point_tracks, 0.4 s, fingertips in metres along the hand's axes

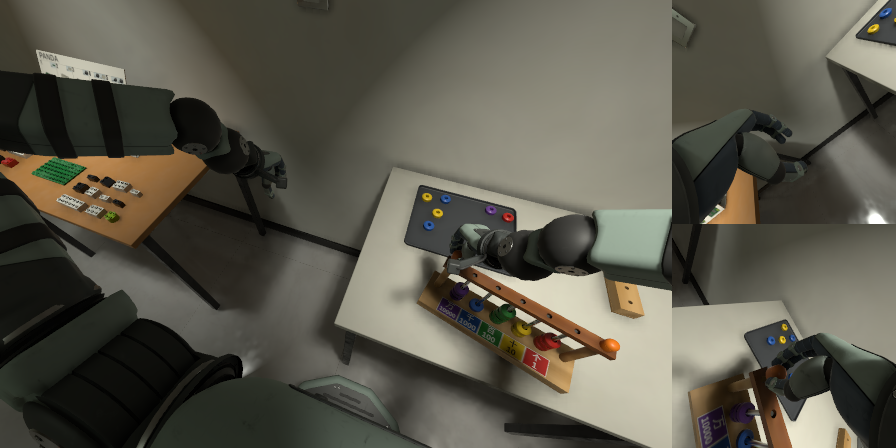R 260 66 581, 0 58 81, 7 -81 58, 14, tips 13 26 104, 21 51 106, 6 53 105, -9 36 47. L -137 -86 618, 0 57 82, -22 80 -56, 38, tips 13 -14 104, 20 -64 106, 5 -65 105, -8 -34 55. Base. Head 21 54. Camera 693, 0 -58 -81
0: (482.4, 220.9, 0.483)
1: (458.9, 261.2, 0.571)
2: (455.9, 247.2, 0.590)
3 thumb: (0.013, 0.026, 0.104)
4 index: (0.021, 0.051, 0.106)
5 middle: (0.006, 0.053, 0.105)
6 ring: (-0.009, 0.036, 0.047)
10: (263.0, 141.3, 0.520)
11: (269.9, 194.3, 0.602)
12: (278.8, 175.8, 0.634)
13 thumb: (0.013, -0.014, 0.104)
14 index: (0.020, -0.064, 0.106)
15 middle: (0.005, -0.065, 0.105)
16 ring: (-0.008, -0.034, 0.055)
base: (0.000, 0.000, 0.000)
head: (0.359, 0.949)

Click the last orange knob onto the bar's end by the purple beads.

0: (480.9, 224.2, 0.488)
1: (457.2, 260.7, 0.580)
2: (455.5, 252.4, 0.591)
3 thumb: (0.014, 0.039, 0.101)
4 index: (0.019, 0.044, 0.103)
5 middle: (0.005, 0.047, 0.102)
10: (263.0, 141.4, 0.519)
11: (269.9, 194.3, 0.601)
12: (278.8, 175.9, 0.634)
16 ring: (-0.008, -0.033, 0.055)
head: (0.357, 0.948)
